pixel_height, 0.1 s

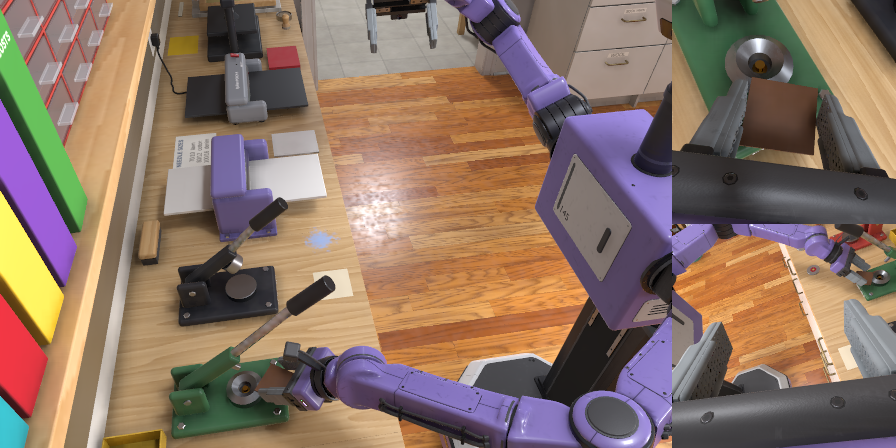R 115 432 895, 3 49 -87, -100 8 0, 94. L -114 867 479, -71 62 34, 43 0 90, 59. Camera 933, -1 70 71, 100 1 0

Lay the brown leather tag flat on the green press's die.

R402040501500500500500 L250379066501515502490
